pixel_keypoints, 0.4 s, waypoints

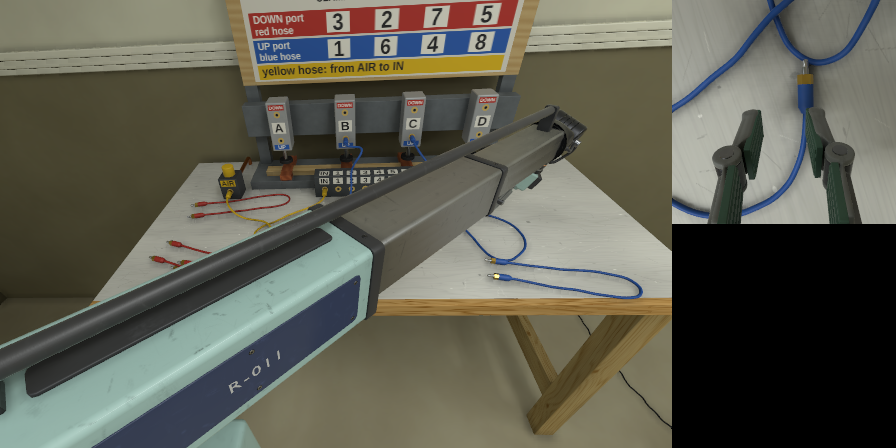R 409 -56 848, -36 64 68, 31 -60 74, 32. Base. Camera 563, -5 -78 -62

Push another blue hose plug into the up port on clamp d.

R669430556637485554637469551 B500500500
